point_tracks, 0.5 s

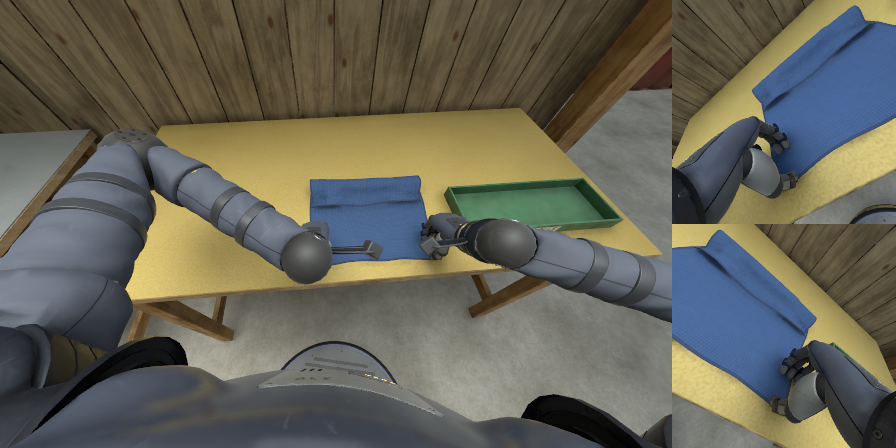R 228 54 568, 0 56 83, -8 -82 56, 35, tips 15 22 124, 21 71 125, 4 72 125, -13 71 122, -28 73 109. L -33 71 556, 1 56 83, 8 82 -56, 34, tips 15 -23 124, 23 -72 125, 6 -72 125, -10 -40 66, -21 -39 59. Base. Camera 1314, 0 -56 -83
0: (448.9, 216.0, 0.469)
1: (432.6, 255.3, 0.553)
2: (425.7, 235.5, 0.583)
3: (0.015, 0.022, 0.124)
4: (0.021, 0.071, 0.125)
5: (0.004, 0.072, 0.125)
6: (-0.013, 0.071, 0.122)
7: (-0.028, 0.073, 0.109)
10: (317.5, 224.8, 0.457)
11: (321.5, 263.4, 0.541)
12: (320.4, 243.1, 0.571)
13: (0.015, -0.023, 0.124)
14: (0.023, -0.072, 0.125)
15: (0.006, -0.072, 0.125)
16: (-0.010, -0.040, 0.066)
17: (-0.021, -0.039, 0.059)
base: (0.000, 0.000, 0.000)

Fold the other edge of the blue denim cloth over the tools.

0: (447.5, 215.7, 0.475)
1: (429.3, 248.1, 0.568)
2: (426.8, 241.0, 0.579)
3: (0.019, 0.060, 0.111)
4: (0.020, 0.049, 0.119)
5: (0.004, 0.059, 0.122)
6: (-0.013, 0.064, 0.122)
7: (-0.028, 0.066, 0.109)
10: (317.7, 224.2, 0.463)
11: (321.0, 258.4, 0.553)
12: (320.4, 246.2, 0.571)
13: (0.015, -0.027, 0.124)
14: (0.024, -0.064, 0.125)
15: (0.006, -0.064, 0.125)
16: (-0.010, -0.040, 0.065)
